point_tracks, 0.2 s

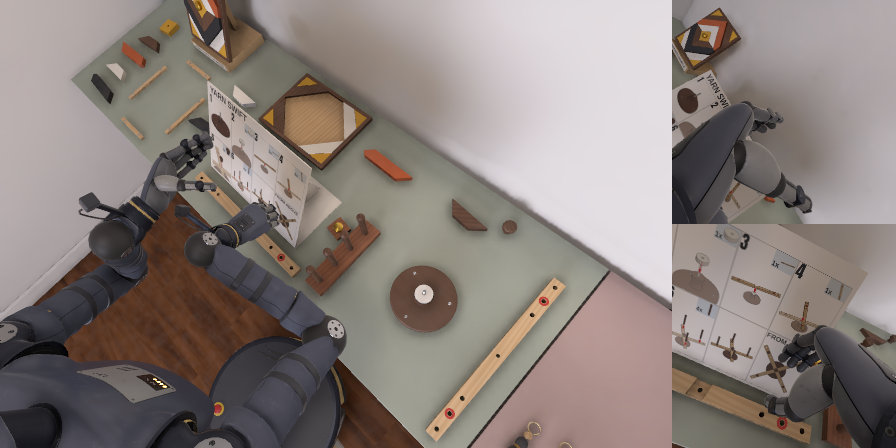R -205 -5 969, 0 14 99, 70 -71 10, 47, tips 15 16 125, 21 77 126, 4 78 125, -12 78 122, -27 79 109. L -247 -119 725, 96 -27 3, 25 87 -42, 96, tips 15 12 123, 21 -106 124, 4 -106 125, -13 -107 122, -28 -104 102. Base. Camera 1014, -17 -35 -92
0: (243.7, 213.0, 0.850)
1: (245.5, 230.2, 0.966)
2: (264.3, 211.8, 0.972)
3: (0.015, 0.016, 0.125)
4: (0.021, 0.077, 0.126)
5: (0.004, 0.078, 0.125)
6: (-0.012, 0.078, 0.122)
7: (-0.027, 0.079, 0.109)
10: (144.4, 177.2, 0.721)
11: (209.2, 185.9, 0.700)
12: (202.5, 137.1, 0.749)
13: (0.015, 0.012, 0.123)
14: (0.021, -0.106, 0.124)
15: (0.004, -0.106, 0.125)
16: (-0.013, -0.107, 0.122)
17: (-0.028, -0.104, 0.102)
base: (0.000, 0.000, 0.000)

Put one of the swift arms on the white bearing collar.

0: (236.1, 210.8, 0.895)
1: (239.3, 229.8, 1.008)
2: (256.4, 211.4, 1.017)
4: (0.021, 0.078, 0.126)
7: (-0.027, 0.080, 0.109)
10: (144.5, 177.2, 0.721)
11: (209.3, 186.0, 0.700)
12: (202.7, 137.2, 0.749)
